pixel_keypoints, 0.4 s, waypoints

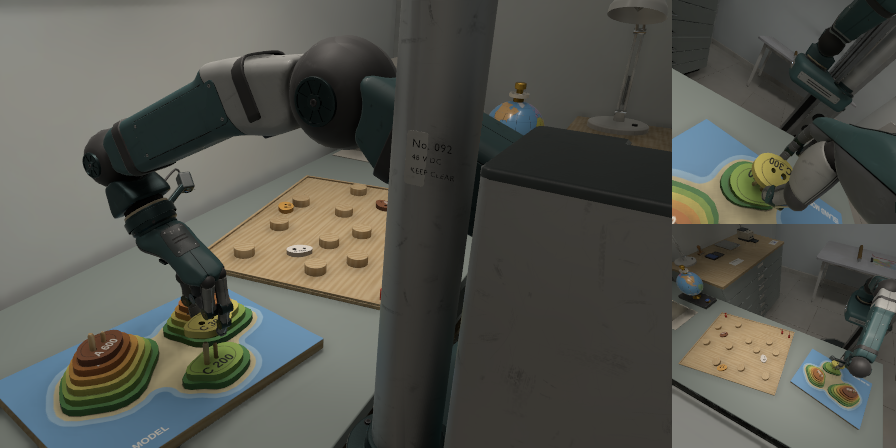R -168 124 770, 7 88 48, 74 28 -61, 27, tips 15 17 124, 15 73 126, 7 45 63. Base. Camera 541, 3 -91 -40

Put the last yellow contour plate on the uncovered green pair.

R360532512368642503383655516t501512498i501489498m500500500 B500500500
